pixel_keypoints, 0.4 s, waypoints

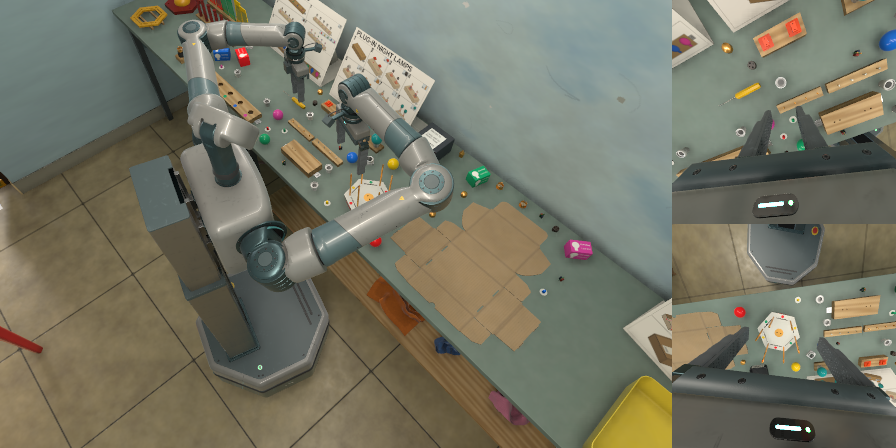R 46 -217 1382, -1 52 85, -43 -77 47, 128. L -147 -508 1724, -2 52 85, 43 77 -46, 44. Base. Camera 1364, 1 -52 -85

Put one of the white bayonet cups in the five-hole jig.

R515355500524421500503372500 L471289548476330546470316545
